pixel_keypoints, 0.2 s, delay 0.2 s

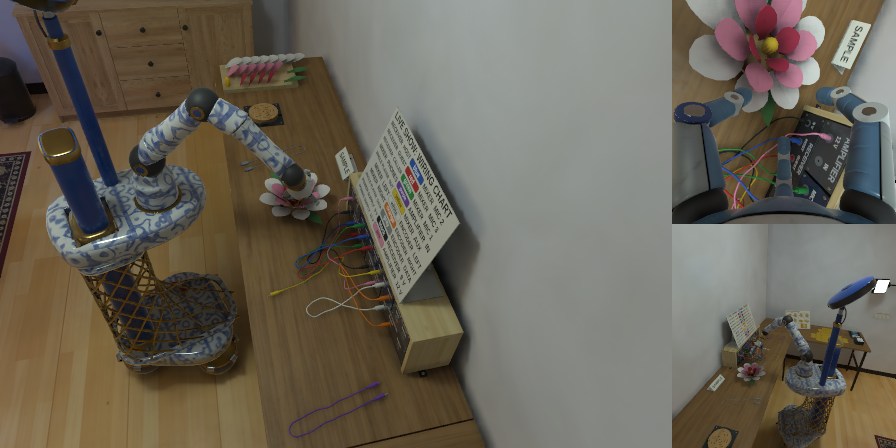R -110 -111 1792, 10 16 98, 95 -30 -5, 80, tips 0 -48 146, 42 24 147, -42 24 147. Base. Camera 1430, 5 -67 -74

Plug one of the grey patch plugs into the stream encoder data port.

R463428519451448513473431522t500500500i500500500m500500500 B500500500
